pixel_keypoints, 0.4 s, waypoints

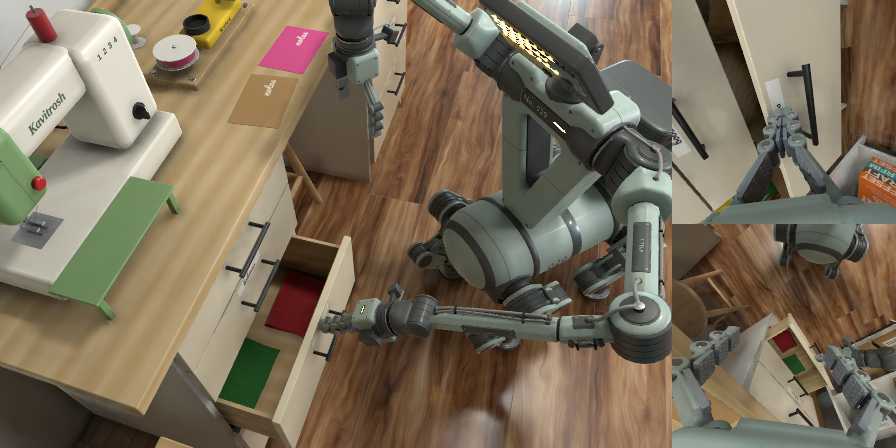R 44 -209 1059, 7 59 80, 44 70 -56, 116. L -17 214 1147, -70 20 69, 64 60 48, 0. Camera 1577, -8 -59 -80

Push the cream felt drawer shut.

R519261500506308500539370500 L490627520455639519447630517
